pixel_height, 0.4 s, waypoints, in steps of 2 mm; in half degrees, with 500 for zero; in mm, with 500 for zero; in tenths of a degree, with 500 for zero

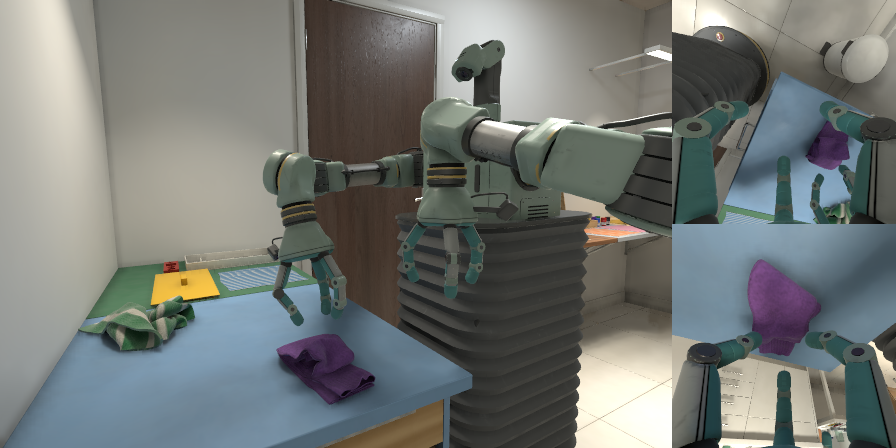R -32 207 552, 20 96 -19, 94 -13 32, 57, tips 0 -37 147, 31 18 147, -31 18 147. L 173 153 540, 0 100 0, -15 0 -99, 90, tips 0 53 146, 46 -26 146, -46 -27 146. Base. Camera 1104, 0 11 99, 100 2 0

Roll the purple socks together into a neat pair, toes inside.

R313301449500500500507t500496500i503502500m497502500 L443278475500500500501i501499500m500500500
